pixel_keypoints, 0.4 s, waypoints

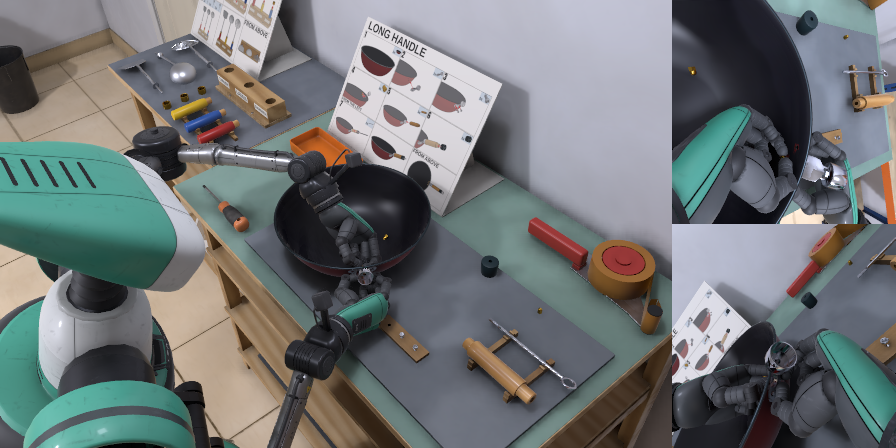R 49 91 1188, -7 -57 82, 100 -1 8, 0, tips 18 35 106, 19 54 108, 6 44 65, -10 42 58, -21 41 52. L 48 89 1187, 9 90 -42, -71 -24 -66, 0, tips 18 -36 106, 19 -54 108, 7 -44 66, -10 -41 58, -21 -40 53. Base. Camera 952, -8 -73 -68

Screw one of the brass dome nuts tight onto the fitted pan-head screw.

R533639501520571501531571501t501504498i501496498m500500500r500500500l500500500 L519484499520571504531570495t500491495i501508495m500499497r499499498l500499499 B500500500
